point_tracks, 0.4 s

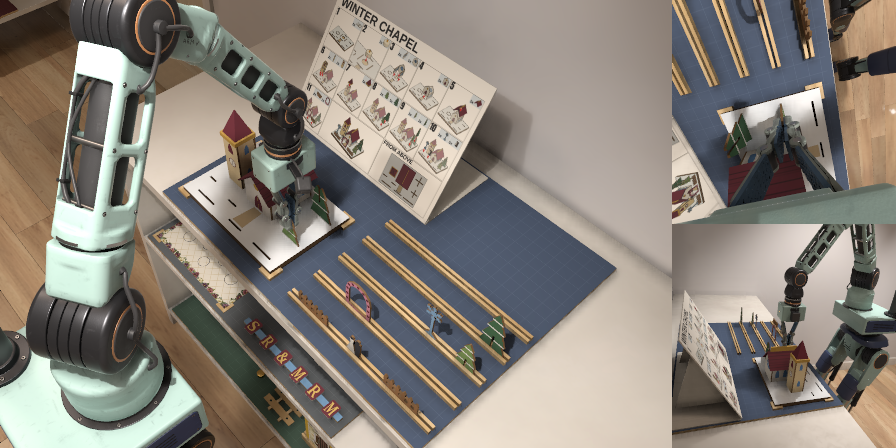R -88 -11 1317, 0 64 77, -75 51 -42, 3. Base. Camera 1914, 0 -64 -77
0: (284.2, 172.0, 1.225)
1: (292.7, 213.8, 1.322)
2: (283.1, 220.0, 1.312)
base: (0.000, 0.000, 0.000)

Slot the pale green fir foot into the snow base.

0: (283.9, 172.0, 1.225)
1: (295.5, 211.8, 1.325)
2: (279.6, 222.1, 1.309)
